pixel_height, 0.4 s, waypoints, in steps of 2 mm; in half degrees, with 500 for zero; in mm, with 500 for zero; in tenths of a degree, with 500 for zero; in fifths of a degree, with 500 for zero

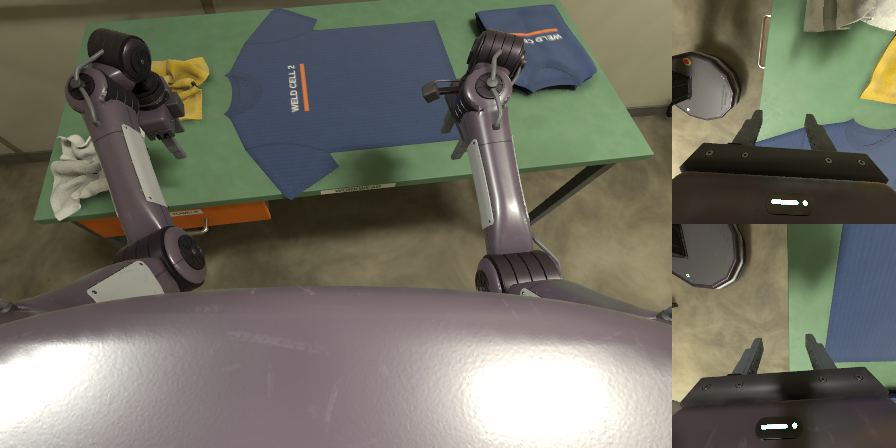R 250 575 449, 0 100 0, -18 0 98, 60. L -338 574 449, 0 100 0, -23 0 97, 60. Base. Head 0 66. Camera 1545, 0 91 40, 100 0 0

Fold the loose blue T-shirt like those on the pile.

R481115496501521500497 L190115496500527500497
